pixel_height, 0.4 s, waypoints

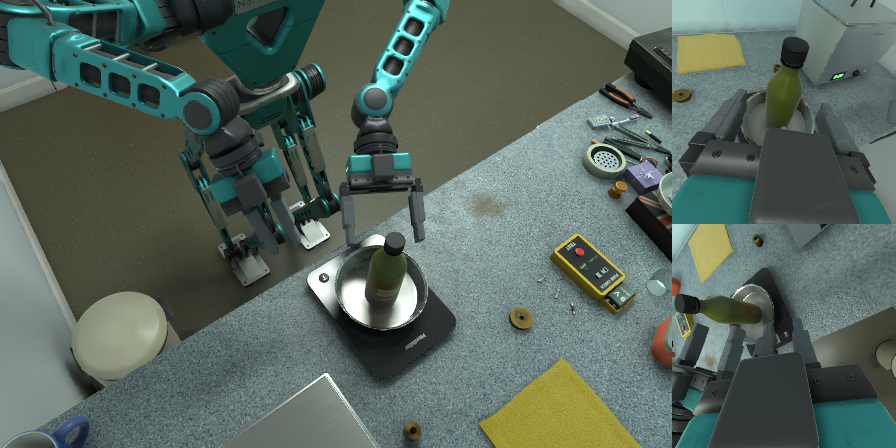R -48 612 372, 44 76 -47, -89 33 -31, 24. L 103 634 396, 10 36 -93, -99 0 -10, 94. Camera 782, 4 84 55, 100 -5 0

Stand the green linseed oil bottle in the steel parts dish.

R282239170 L382178201500500500500
